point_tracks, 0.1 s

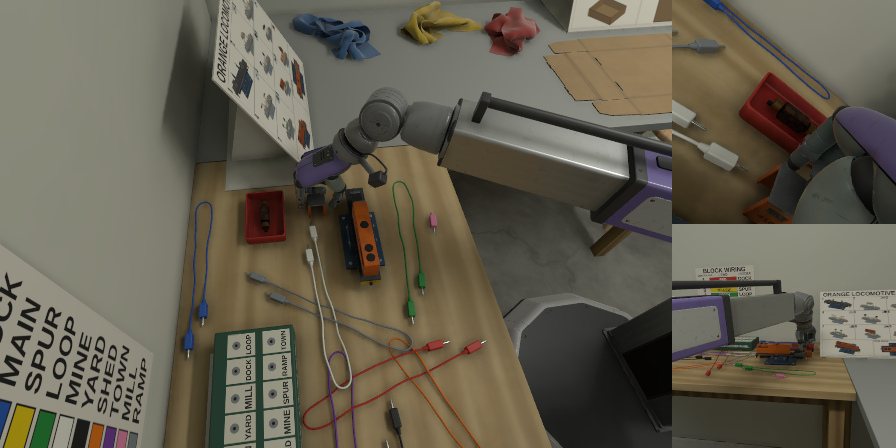R -37 -40 747, 0 56 83, -100 5 -4, 23, tips 15 19 122, 15 77 123, 6 36 87, -8 32 78, -18 33 70. Base. Camera 625, 0 -56 -83
0: (313.6, 159.7, 0.648)
1: (327.2, 202.0, 0.748)
2: (305.1, 203.0, 0.746)
3: (0.015, 0.019, 0.122)
4: (0.015, 0.077, 0.123)
5: (0.006, 0.036, 0.087)
6: (-0.008, 0.032, 0.078)
7: (-0.018, 0.033, 0.070)
base: (0.000, 0.000, 0.000)

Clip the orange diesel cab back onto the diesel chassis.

0: (313.6, 159.6, 0.648)
1: (326.1, 202.0, 0.748)
2: (306.2, 202.9, 0.746)
3: (0.015, 0.023, 0.122)
4: (0.015, 0.077, 0.122)
